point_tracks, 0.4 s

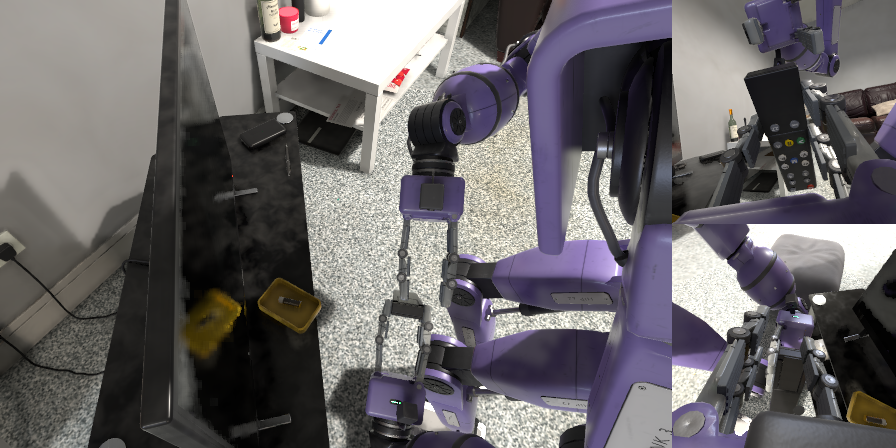R 134 96 595, -8 100 -4, -97 -7 22, 46. L 120 156 684, 16 -97 20, 98 13 -16, 49. Camera 801, 1 -60 -80
0: (429.5, 207.6, 0.600)
1: (446.7, 289.4, 0.588)
2: (401.9, 284.9, 0.602)
10: (395.4, 386.3, 0.660)
11: (424.9, 316.7, 0.679)
12: (384.7, 310.0, 0.690)

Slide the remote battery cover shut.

0: (433.2, 205.4, 0.599)
1: (452.7, 287.0, 0.585)
2: (407.5, 283.6, 0.599)
10: (383.6, 361.7, 0.671)
11: (417.5, 299.1, 0.707)
12: (386.0, 288.3, 0.705)
